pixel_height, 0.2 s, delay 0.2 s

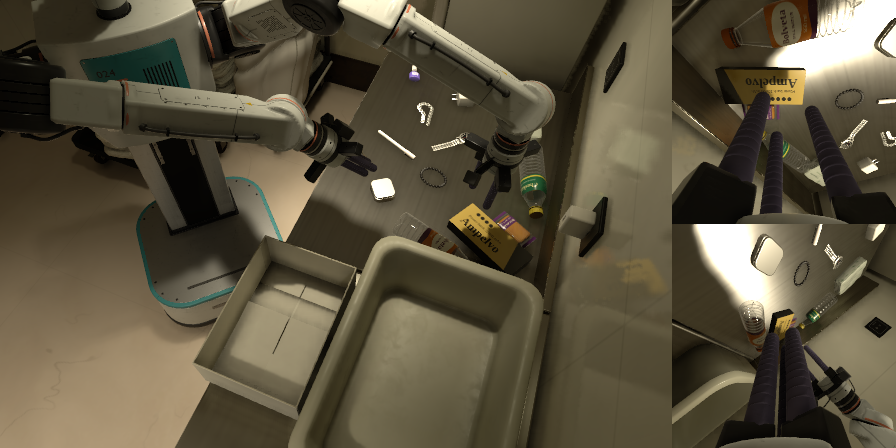R 69 806 666, 68 71 17, -11 -13 99, 11. L 323 831 618, 0 100 0, -78 0 62, 50. Camera 1001, 0 84 54, 100 0 0

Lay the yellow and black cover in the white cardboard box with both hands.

R388173154521518493496 L491206129499518500495
